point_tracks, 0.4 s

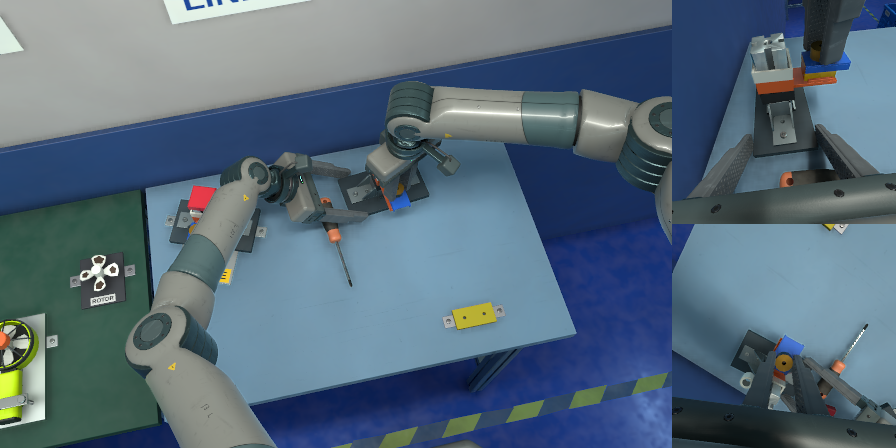R 114 -66 1150, 1 38 92, -78 58 -23, 25. L 31 -59 1252, 73 6 68, 32 85 -42, 94. Base. Camera 1123, -3 -43 -90
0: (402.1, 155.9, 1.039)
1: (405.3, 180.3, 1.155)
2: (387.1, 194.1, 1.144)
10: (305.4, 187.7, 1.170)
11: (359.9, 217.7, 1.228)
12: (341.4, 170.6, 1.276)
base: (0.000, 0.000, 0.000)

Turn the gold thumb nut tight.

0: (402.3, 155.8, 1.039)
1: (406.8, 189.9, 1.147)
2: (386.0, 184.2, 1.152)
10: (305.5, 187.7, 1.170)
11: (359.4, 216.5, 1.230)
12: (341.8, 171.9, 1.275)
